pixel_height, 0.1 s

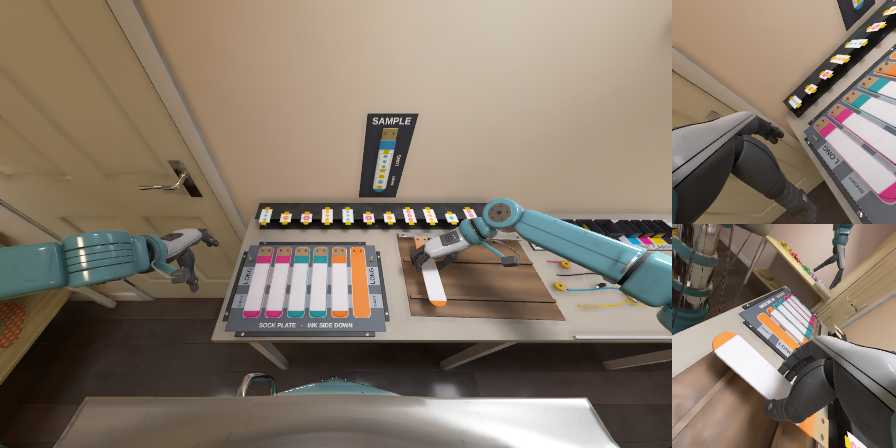R 261 554 311, 1 100 0, -100 1 2, 40, tips 15 19 125, 21 74 125, 4 74 125. L -311 464 269, 0 100 0, 0 0 -100, 96, tips 15 12 123, 21 -106 124, 4 -106 125. Base. Head 0 50. Camera 627, 0 77 64, 100 0 0

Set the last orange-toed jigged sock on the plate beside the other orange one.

R408266072500499501485t501509499i500494499m500497499 L203262162 E500500
